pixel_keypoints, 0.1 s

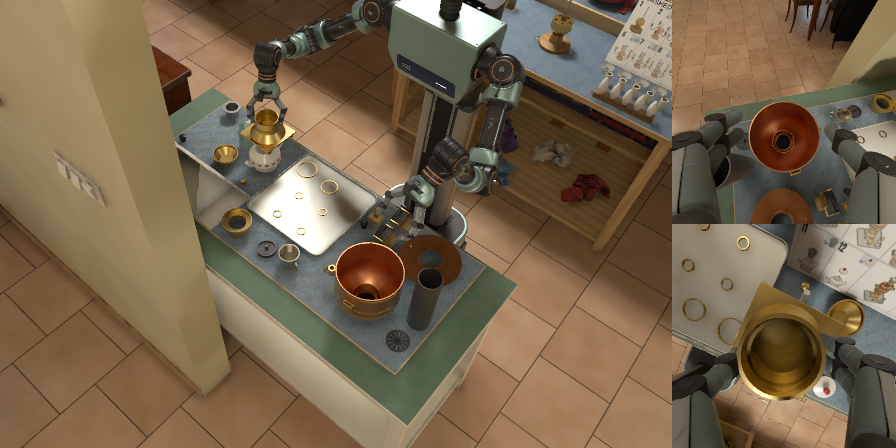R -238 -356 2086, -9 78 62, -98 -18 9, 76, tips 0 -50 145, 12 43 147, -12 43 146. L 149 -2 1617, -61 73 30, -56 -67 49, 89, tips 0 54 146, 12 -52 147, -12 -52 147. Base. Camera 1664, 4 -61 -80

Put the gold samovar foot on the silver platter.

R431294499441345500418339499t500527497i500476496m500477496 L584445500t500500500i500500501m500500501 B501502500
